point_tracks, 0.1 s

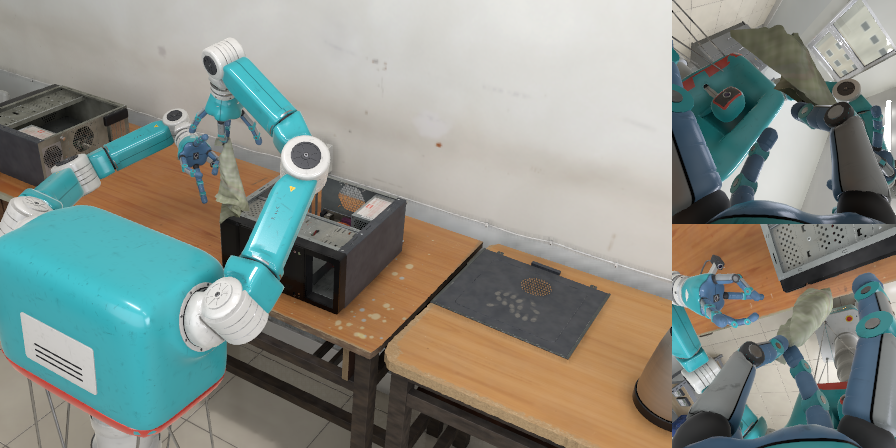R -247 -199 1699, -10 63 77, -15 75 -64, 0, tips 0 -4 124, 75 0 122, 0 8 125, -75 0 122. L -315 -125 1845, 46 62 -64, 88 -22 42, 22, tips 0 18 123, 96 0 108, 0 -18 123, -96 0 108. Camera 1137, 3 -85 -52
0: (223.7, 93.1, 1.607)
1: (225.7, 131.0, 1.706)
2: (223.5, 137.0, 1.693)
3: (0.000, -0.004, 0.124)
4: (0.075, 0.000, 0.122)
5: (0.000, 0.008, 0.125)
6: (-0.075, 0.000, 0.122)
10: (189.2, 144.6, 1.922)
11: (213.7, 170.1, 1.854)
12: (197.2, 173.4, 1.836)
13: (0.000, 0.018, 0.123)
14: (0.096, 0.000, 0.108)
15: (0.000, -0.018, 0.123)
16: (-0.096, 0.000, 0.108)

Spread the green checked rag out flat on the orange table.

0: (223.7, 93.0, 1.607)
1: (225.7, 131.0, 1.706)
2: (223.5, 137.0, 1.693)
3: (0.000, 0.007, 0.119)
4: (0.076, 0.000, 0.122)
5: (0.000, -0.009, 0.115)
10: (189.2, 144.6, 1.922)
11: (213.7, 170.1, 1.854)
12: (197.3, 173.4, 1.836)
13: (0.000, 0.019, 0.123)
